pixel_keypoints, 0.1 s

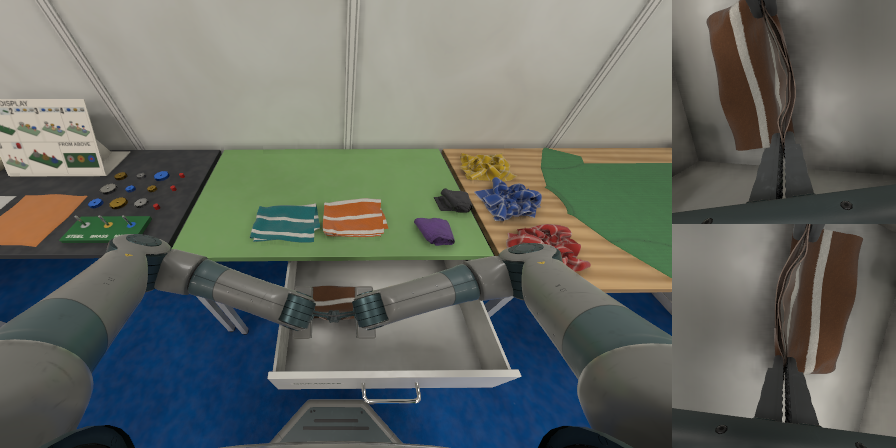R 76 288 800, -1 36 93, -1 -93 36, 4. L -88 287 799, 0 36 93, 1 93 -36, 4. Base. Head 0 48. Camera 1469, 0 -67 -75

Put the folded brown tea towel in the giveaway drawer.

R527645500523646504522639499 L468645500472646503472639499 B500500500
